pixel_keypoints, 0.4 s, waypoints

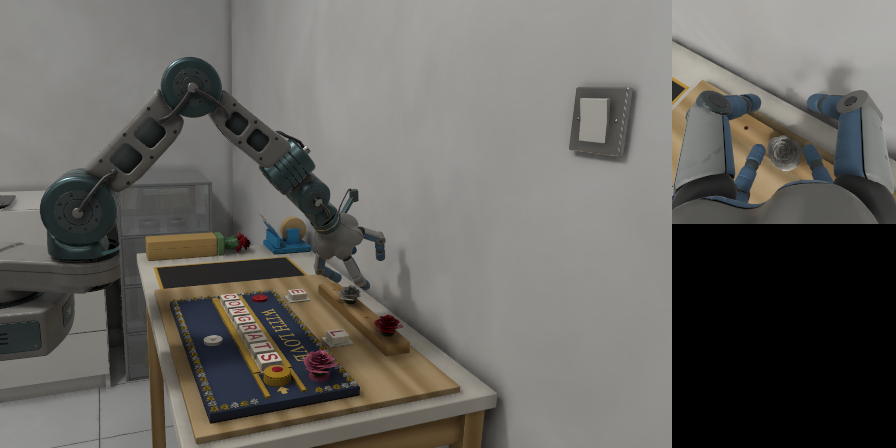R 48 93 1259, 40 59 70, 24 67 -70, 88, tips 0 -53 158, 53 0 157, 0 54 157, -53 0 158. Camera 484, 3 -97 -22

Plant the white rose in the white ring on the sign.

R498531503514552500526602504t500500500i501500500m500500501r500500500
